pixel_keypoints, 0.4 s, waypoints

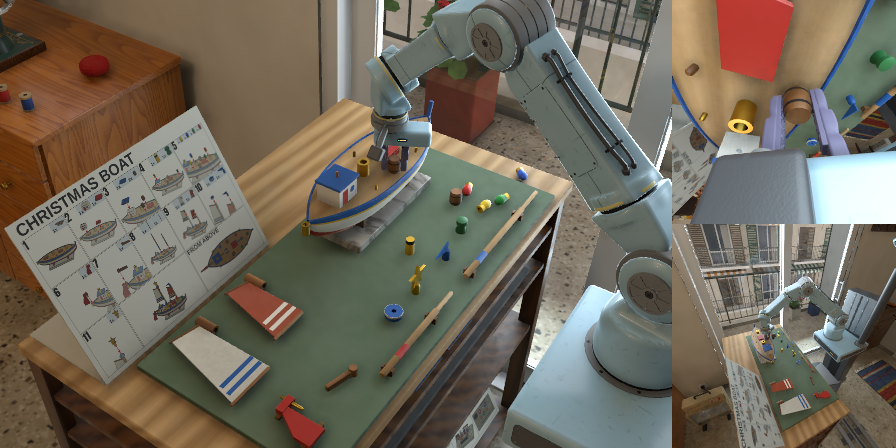R 99 -117 1555, 0 76 65, 100 6 -8, 25. Base. Camera 1054, 0 -76 -65

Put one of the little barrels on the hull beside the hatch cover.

R552331502542410502559411502 B500501500
